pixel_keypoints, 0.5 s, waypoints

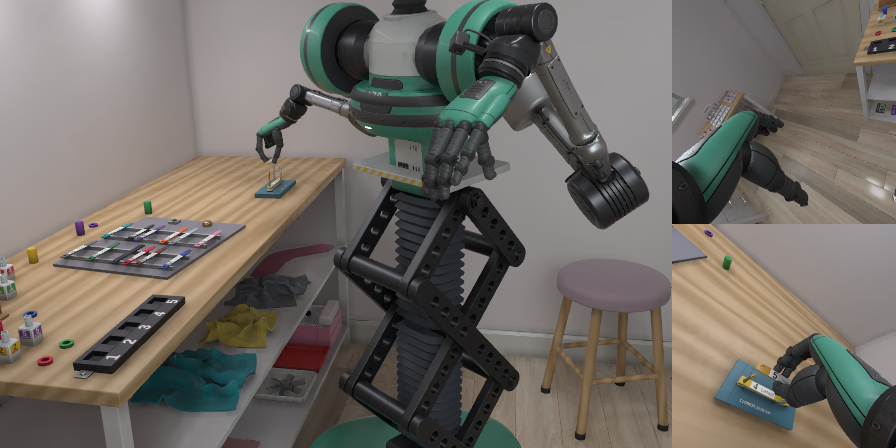R -199 -196 2142, 0 95 33, -96 -9 26, 9, tips 16 34 124, 25 58 126, 7 58 126, -10 43 56, -22 42 51. L 167 -59 945, 4 95 31, 79 -22 58, 96, tips 15 12 123, 21 -106 124, 4 -106 125, -13 -107 122, -28 -104 102. Base. Camera 576, -4 -95 -31

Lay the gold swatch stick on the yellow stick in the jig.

R433346500438405501432404499t502517494i498491497m499492497r500499500l501500501 L624298500651421500592445500 B500500500
